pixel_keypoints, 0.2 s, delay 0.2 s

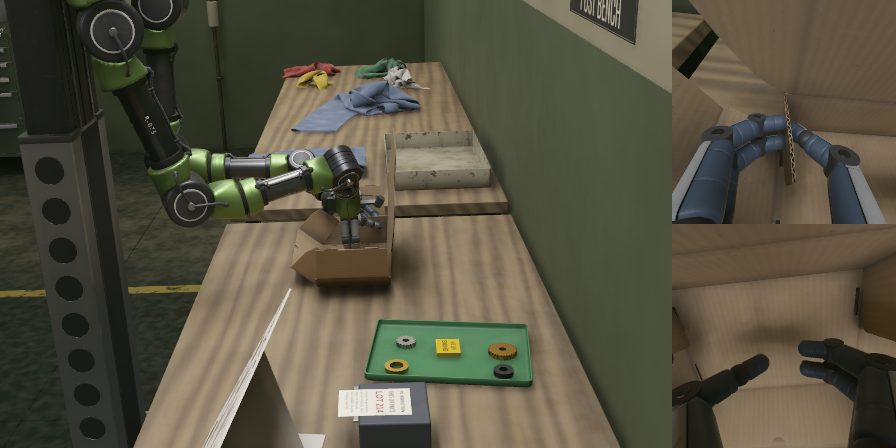R 42 58 2041, 12 93 35, -4 36 -93, 28, tips 0 -23 129, 12 22 130, -12 22 130. L 99 -2 2169, 84 52 16, -4 35 -94, 0, tips 0 9 145, 12 -5 137, -12 -3 137. Base. Camera 819, -5 -94 -35

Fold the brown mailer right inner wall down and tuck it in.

R482436457488504460487518455t500500500i500501500m500500500 L497462500537502500537498500t500483492i500511495m500509494 B500500500
